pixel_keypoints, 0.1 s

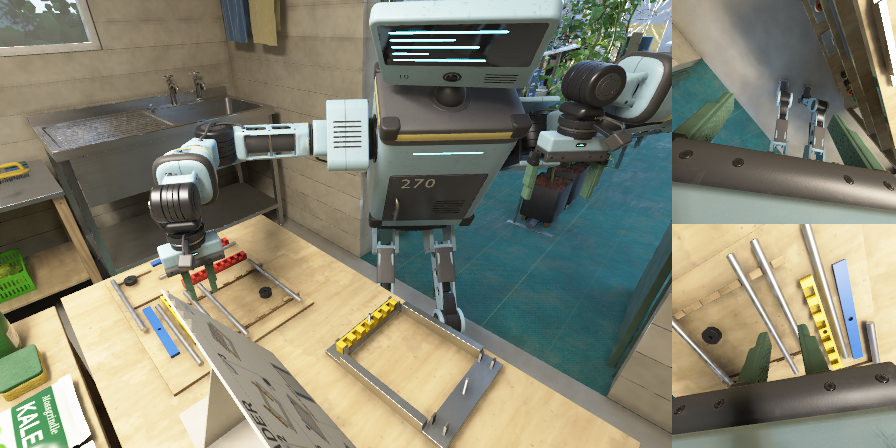R -281 138 742, 3 85 52, -85 30 -44, 32. L 451 -65 718, 2 86 51, -100 2 1, 110. Base. Camera 597, -2 -86 -51

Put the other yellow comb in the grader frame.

R335529508362590511338607504 L737364500 B500500500
